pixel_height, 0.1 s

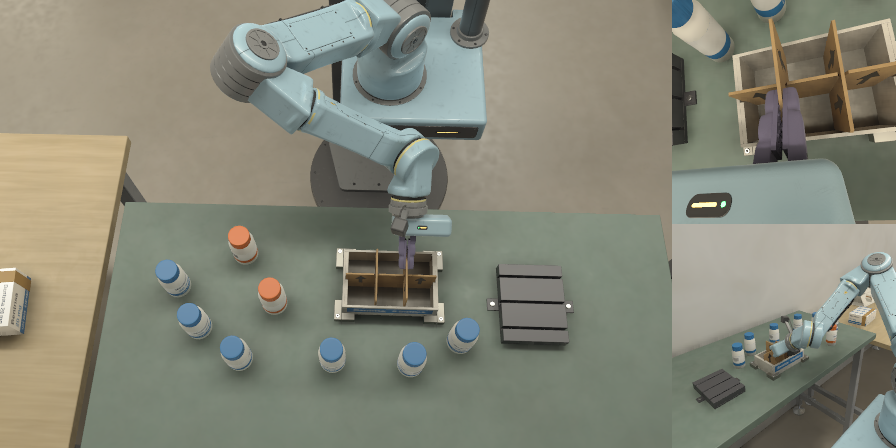R 106 1106 396, -3 58 -82, -100 0 4, 2. Camera 1194, -2 92 39, 100 2 0

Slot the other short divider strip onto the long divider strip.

R404263075500500500498
